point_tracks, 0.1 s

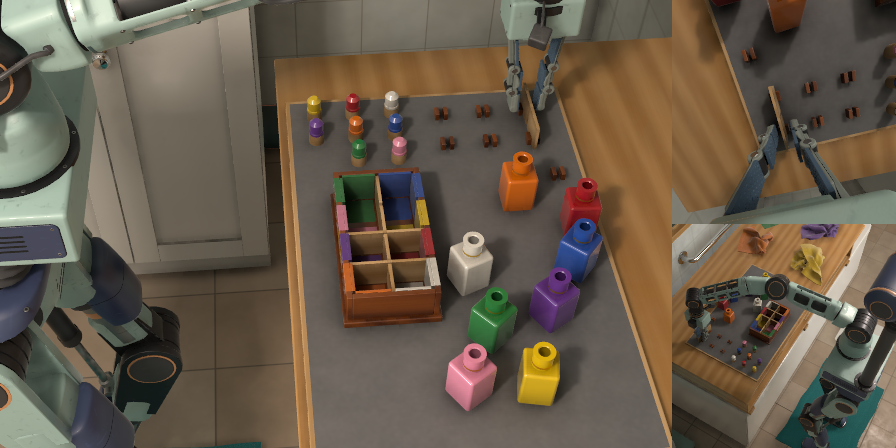R 269 -182 1465, 1 65 76, -100 7 -5, 24. Base. Camera 1037, 0 -65 -76
0: (537.6, 25.3, 1.375)
1: (541.6, 92.4, 1.466)
2: (510.7, 94.5, 1.464)
base: (0.000, 0.000, 0.000)

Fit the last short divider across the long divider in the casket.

0: (538.2, 26.6, 1.376)
1: (542.1, 93.8, 1.468)
2: (511.1, 95.7, 1.466)
